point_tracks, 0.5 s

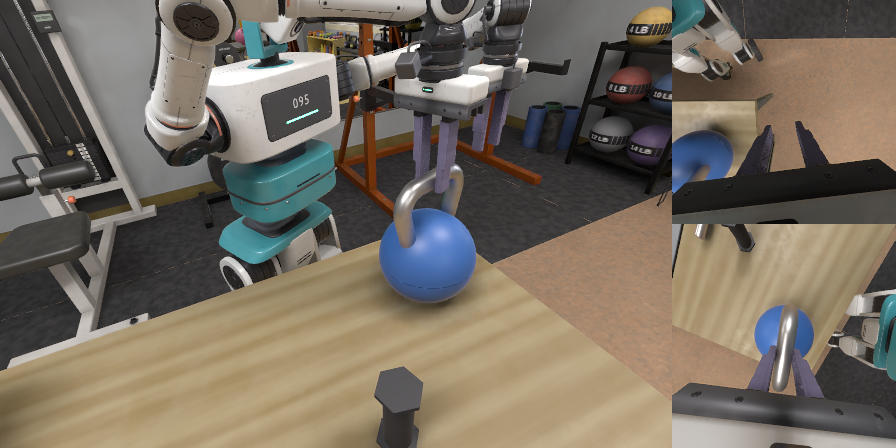R 161 -73 578, 9 82 56, -64 -38 67, 30. L 340 -186 782, 8 83 56, 85 -35 40, 43. Base. Camera 506, -9 -83 -55
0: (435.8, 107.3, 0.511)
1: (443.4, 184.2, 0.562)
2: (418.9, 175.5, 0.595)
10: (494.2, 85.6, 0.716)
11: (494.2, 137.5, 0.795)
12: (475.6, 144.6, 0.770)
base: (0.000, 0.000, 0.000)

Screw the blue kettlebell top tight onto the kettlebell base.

0: (435.7, 105.9, 0.510)
1: (453.3, 187.0, 0.548)
2: (409.0, 170.9, 0.607)
10: (493.9, 85.4, 0.715)
11: (494.0, 137.4, 0.794)
12: (475.3, 144.5, 0.770)
